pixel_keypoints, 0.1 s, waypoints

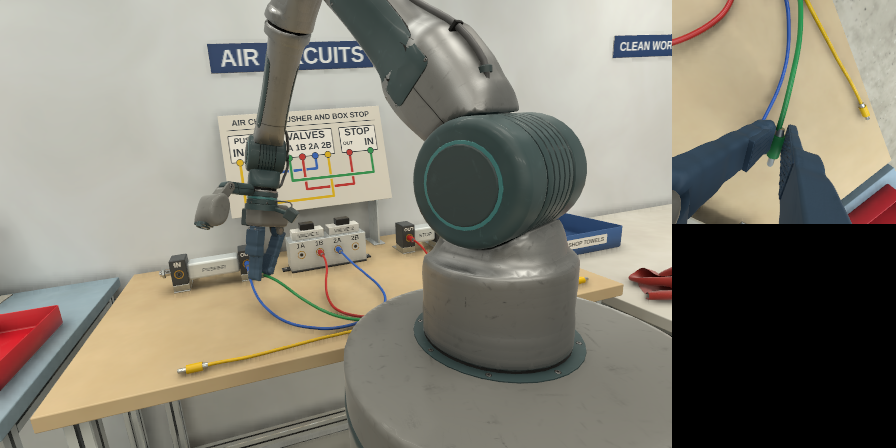R -165 105 778, -8 100 4, -60 -2 -80, 12. Base. Camera 1230, -8 -97 -24

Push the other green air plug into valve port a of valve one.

R455471613455545617447545638 B500500500
